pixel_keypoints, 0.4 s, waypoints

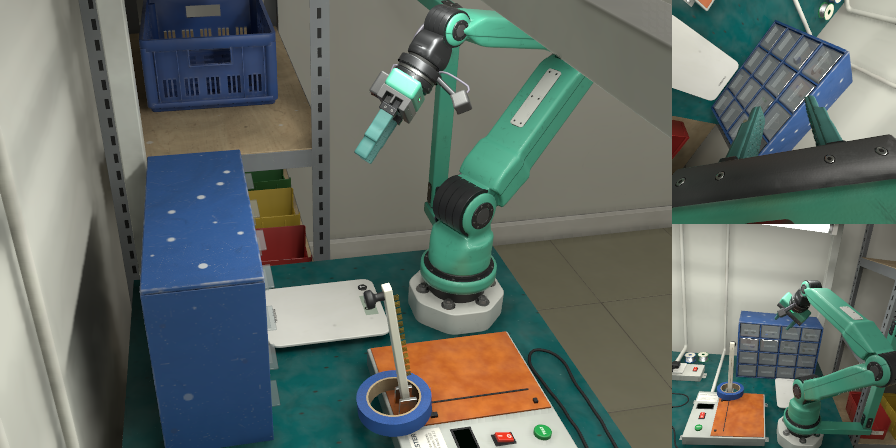R 46 -108 1120, -54 84 7, -17 -3 -99, 48. Camera 864, 0 -86 -51

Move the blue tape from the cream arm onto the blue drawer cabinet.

R571340497525442488551461514
